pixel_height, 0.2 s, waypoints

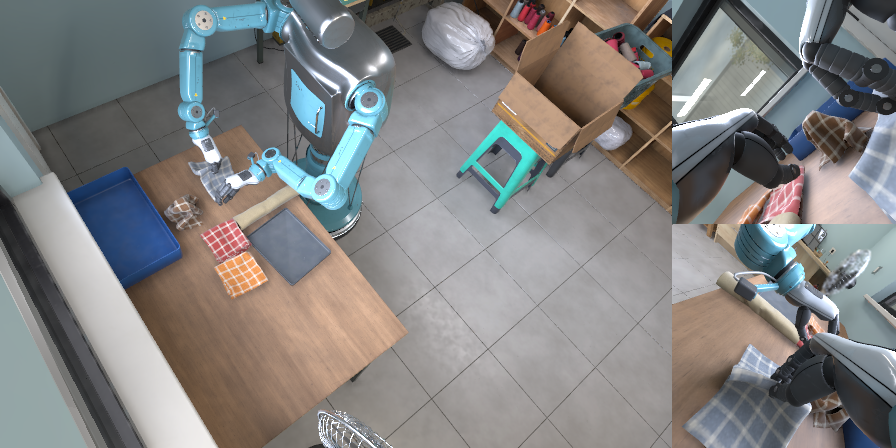R -243 1433 994, 0 100 1, 52 0 -85, 0, tips 15 35 125, 23 49 125, 5 51 125. L -199 1422 855, -49 74 -45, 55 67 50, 18, tips 15 -30 124, 21 -63 125, 4 -63 125. Base. Camera 1505, 12 87 48, 99 -13 0

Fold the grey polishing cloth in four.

R216161102500499500499t502526490i496486494m500493496 L222199082500500500501t500500500i500500500m500500500
